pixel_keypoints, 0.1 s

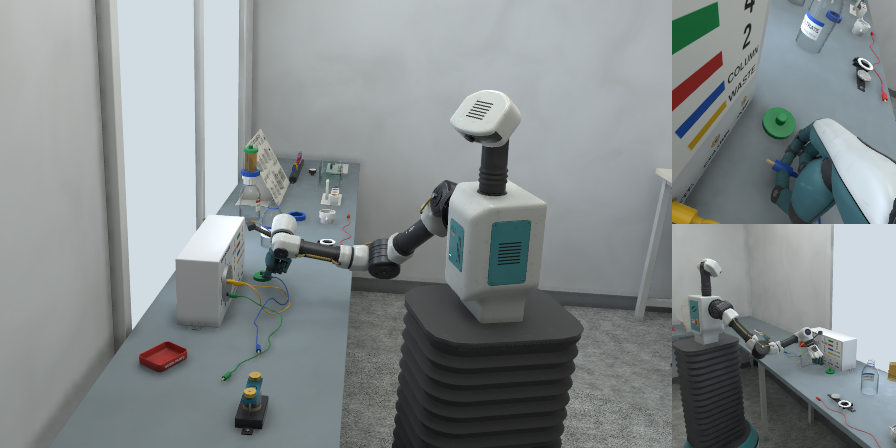R -219 177 2155, -30 94 17, 8 -15 99, 0, tips 18 36 106, 19 56 108, 6 45 62, -10 43 55, -22 42 50. Base. Camera 896, 5 -95 -32

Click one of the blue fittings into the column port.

R441529500t501515491i504484488m500501498r500501498l500501499 B500500500
